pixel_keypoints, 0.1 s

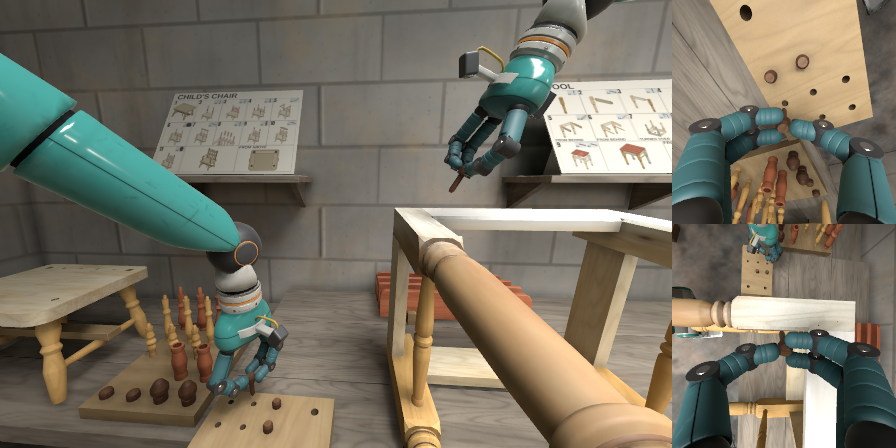R 179 -70 350, -43 85 30, 1 -33 94, 5, tips 0 -13 129, 12 9 130, -12 9 131. L -140 259 408, 1 96 26, -55 22 -81, 5, tips 0 14 129, 12 -9 131, -12 -9 131. Base. Head -5 10. Camera 1088, 0 -98 -17

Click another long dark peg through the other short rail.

R680293522626419536620416522t500502499i500497498m500497498 L404614491409722483418708478t500499499i500502499m500502498 E501500
